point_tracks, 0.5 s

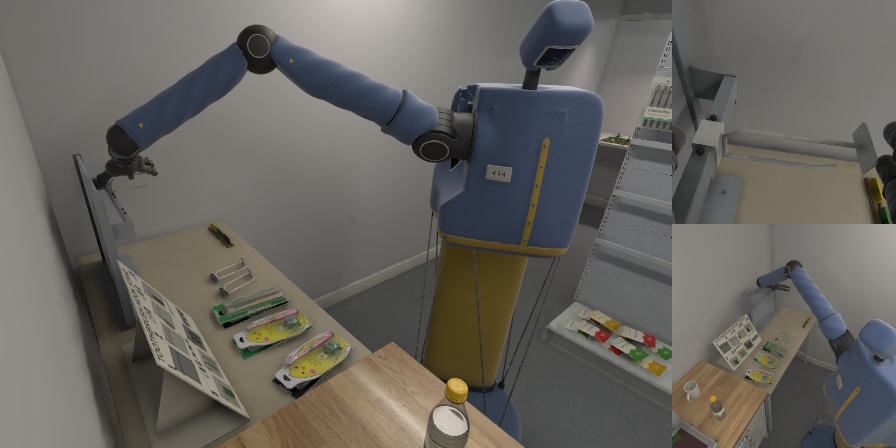R -730 -164 1285, -46 19 87, 78 -38 50, 152, tips 0 -92 176, 15 91 178, -15 90 179. Base. Camera 1582, 2 -90 -43
0: (124.1, 164.6, 1.181)
1: (98.0, 183.9, 1.242)
2: (150.7, 168.2, 1.328)
3: (0.000, -0.092, 0.176)
4: (0.015, 0.091, 0.178)
5: (-0.015, 0.090, 0.179)
base: (0.000, 0.000, 0.000)

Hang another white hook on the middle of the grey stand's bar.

0: (123.1, 149.9, 1.162)
1: (96.8, 170.7, 1.223)
2: (150.2, 155.5, 1.309)
3: (0.000, -0.092, 0.177)
4: (0.015, 0.090, 0.178)
